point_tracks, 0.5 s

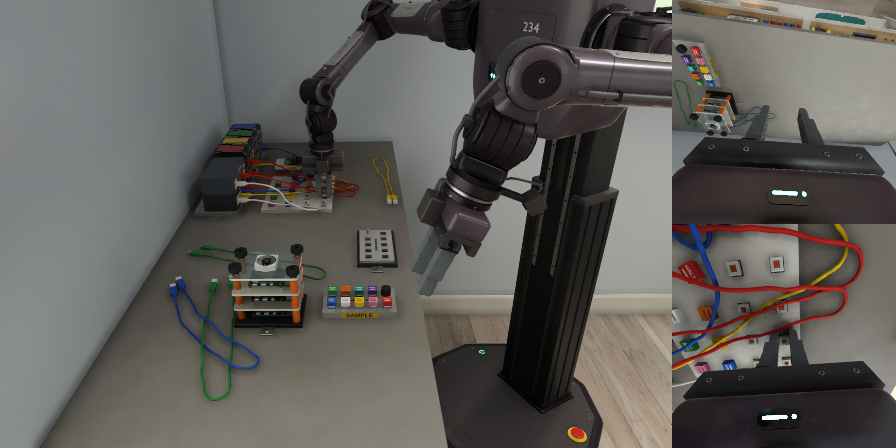R -33 -89 1476, 3 88 47, 100 -1 -4, 15. L 117 68 698, -35 83 44, 0 46 -89, 40. Base. Camera 640, -3 -88 -47
0: (321.4, 151.4, 1.420)
1: (317.0, 191.7, 1.477)
2: (329.3, 191.6, 1.475)
10: (463.8, 197.9, 0.646)
11: (426.0, 287.1, 0.671)
12: (419.5, 262.2, 0.725)
base: (0.000, 0.000, 0.000)

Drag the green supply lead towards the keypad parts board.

0: (321.6, 152.9, 1.421)
1: (317.4, 193.0, 1.478)
2: (328.8, 192.9, 1.477)
10: (463.7, 198.0, 0.645)
11: (426.0, 287.2, 0.671)
12: (419.5, 262.3, 0.725)
